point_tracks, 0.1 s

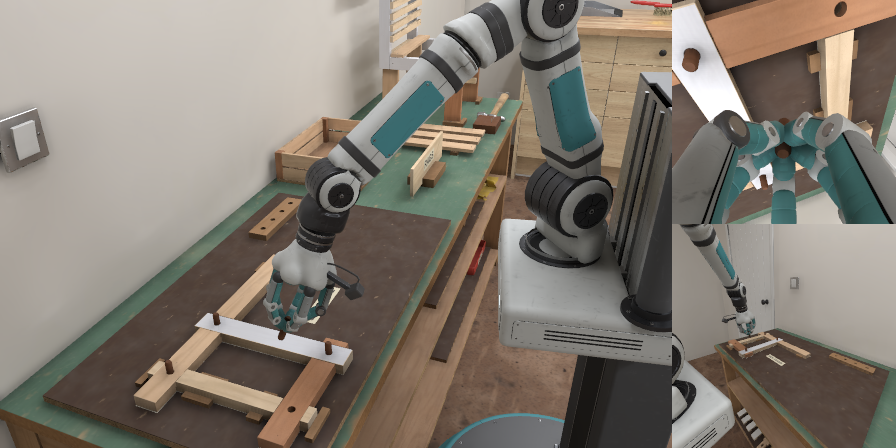R -82 162 1002, -30 88 37, -95 -28 -12, 5, tips 0 -11 145, 10 -3 144, 6 8 144, -6 8 144, -10 -3 144. Base. Camera 743, -3 -88 -47
0: (306.6, 258.4, 0.958)
1: (293.1, 322.1, 1.003)
2: (278.8, 318.2, 1.000)
3: (0.000, -0.011, 0.145)
4: (0.010, -0.003, 0.144)
5: (0.006, 0.008, 0.144)
6: (-0.006, 0.008, 0.144)
7: (-0.010, -0.003, 0.144)
base: (0.000, 0.000, 0.000)

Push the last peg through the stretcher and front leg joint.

0: (292.8, 279.9, 0.899)
1: (299.2, 346.1, 0.952)
2: (271.5, 344.7, 0.946)
3: (0.000, 0.014, 0.126)
4: (-0.023, 0.007, 0.115)
5: (-0.012, -0.019, 0.117)
6: (0.013, -0.019, 0.116)
7: (0.022, 0.006, 0.115)
